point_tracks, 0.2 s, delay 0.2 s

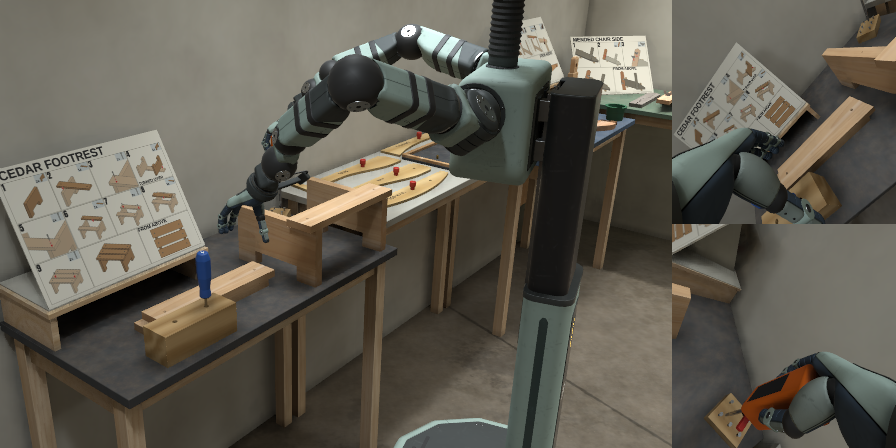R -159 -195 2060, -2 93 38, -99 -7 13, 36, tips 13 15 104, 18 64 105, 3 64 105, -11 64 102. L -188 18 1562, -2 92 38, 83 23 -50, 81, tips 12 11 103, 18 -89 104, 3 -89 105, -11 -90 102. Base. Camera 832, 2 -92 -38
0: (277.3, 110.4, 2.014)
1: (287.7, 153.4, 2.056)
2: (268.1, 152.3, 2.063)
3: (0.013, 0.015, 0.104)
4: (0.018, 0.064, 0.105)
5: (0.003, 0.064, 0.105)
6: (-0.011, 0.064, 0.102)
10: (244.7, 177.8, 1.516)
11: (264.7, 237.5, 1.536)
12: (227.8, 226.2, 1.587)
13: (0.012, 0.011, 0.103)
14: (0.018, -0.089, 0.104)
15: (0.003, -0.089, 0.105)
16: (-0.011, -0.090, 0.102)
base: (0.000, 0.000, 0.000)

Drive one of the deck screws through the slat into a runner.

0: (275.6, 114.0, 2.017)
1: (283.5, 156.5, 2.061)
2: (269.1, 155.7, 2.066)
3: (0.015, 0.053, 0.089)
4: (0.017, 0.042, 0.099)
5: (0.004, 0.051, 0.101)
6: (-0.010, 0.057, 0.101)
10: (240.6, 179.0, 1.505)
11: (260.8, 239.1, 1.526)
12: (223.7, 227.8, 1.576)
15: (0.003, -0.090, 0.105)
